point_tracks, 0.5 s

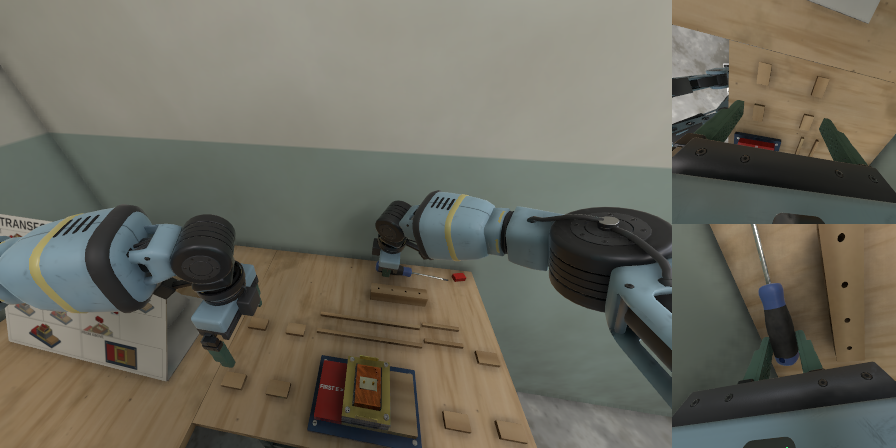R 146 123 690, 7 62 78, -22 77 -59, 33. L -174 196 450, 0 78 62, 15 -61 78, 106. Head 0 38. Camera 563, 0 -79 -62
0: (390.4, 242.6, 0.596)
1: (386.5, 257.8, 0.706)
2: (384.8, 274.1, 0.674)
10: (224.0, 287.8, 0.376)
11: (255.9, 298.4, 0.499)
12: (224.9, 363.1, 0.401)
head: (0.000, 0.665)

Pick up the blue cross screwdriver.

0: (391.2, 238.6, 0.535)
1: (385.5, 258.1, 0.640)
2: (381.4, 263.6, 0.631)
10: (223.9, 287.9, 0.375)
11: (255.8, 298.5, 0.499)
12: (224.8, 363.2, 0.401)
